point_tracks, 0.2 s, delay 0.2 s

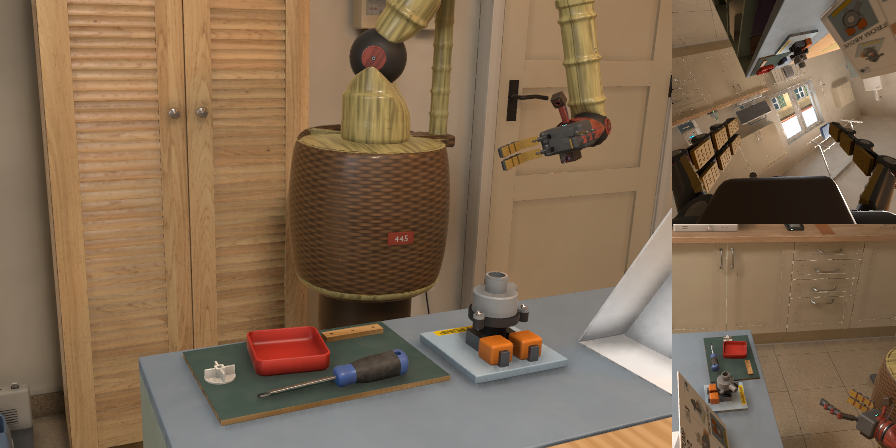R 377 -136 1380, -62 26 -74, 74 -14 -66, 132. Base. Camera 445, 2 -97 -26
0: (560.4, 139.7, 1.470)
1: (499.7, 158.9, 1.431)
2: (574.0, 141.9, 1.330)
base: (0.000, 0.000, 0.000)

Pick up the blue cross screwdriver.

0: (560.4, 139.0, 1.473)
1: (499.9, 158.1, 1.434)
2: (574.0, 141.1, 1.333)
base: (0.008, -0.006, 0.000)
